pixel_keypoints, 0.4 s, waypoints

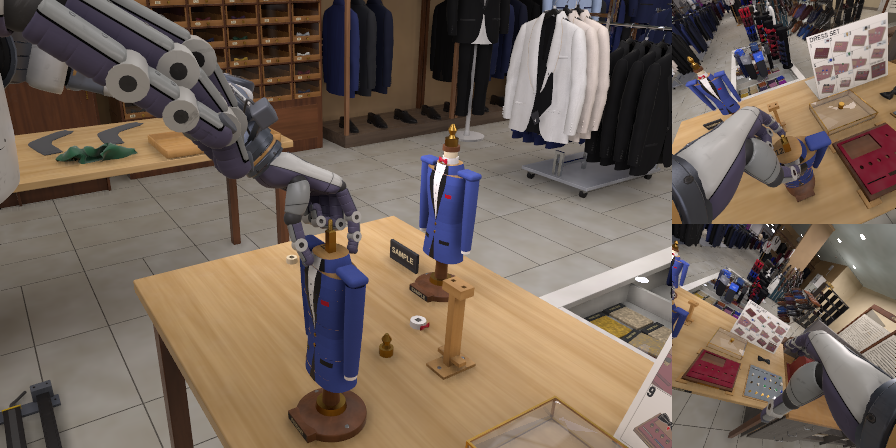R -105 -12 254, 31 81 49, 88 -44 16, 96, tips 15 -12 123, 21 106 124, 4 106 125, -13 107 122, -28 104 102. L -8 33 760, 22 98 3, -86 21 -47, 33, tips 15 -14 124, 15 -79 125, 6 -45 63, -10 -41 57, -22 -41 52. Camera 1458, 0 -92 -40

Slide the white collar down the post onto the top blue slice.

R107086498135550499381376499t500500500 L469381504470523503507508506t500502500i500498500m500501511r500501507l500501506
